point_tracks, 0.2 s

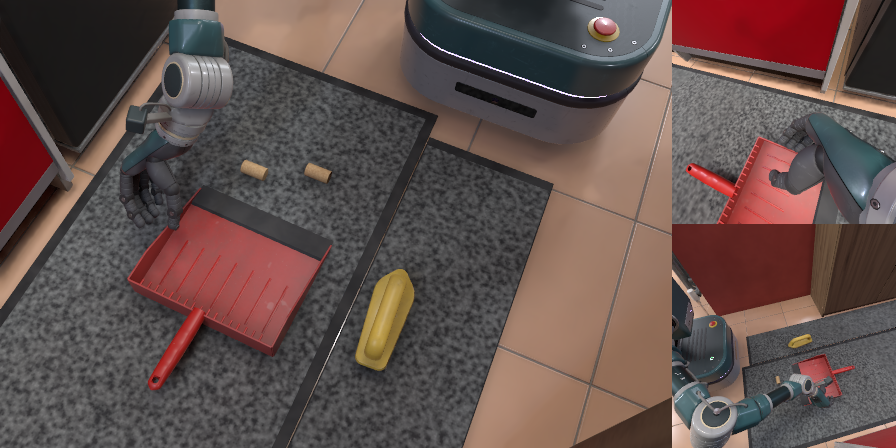R -260 -7 1004, 10 93 36, -88 -9 47, 42, tips 15 18 124, 21 75 125, 4 75 125, -12 76 122, -28 78 109. Camera 1021, 3 -45 -89
0: (139.6, 137.5, 0.961)
1: (172.4, 219.8, 0.989)
2: (139.9, 216.2, 1.019)
3: (0.015, 0.018, 0.124)
4: (0.021, 0.075, 0.125)
5: (0.004, 0.075, 0.125)
6: (-0.012, 0.076, 0.122)
7: (-0.028, 0.078, 0.109)

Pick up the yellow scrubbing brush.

0: (147.5, 136.0, 0.955)
1: (183.6, 218.6, 0.966)
2: (157.9, 217.8, 1.007)
3: (0.015, 0.017, 0.124)
7: (-0.027, 0.079, 0.109)
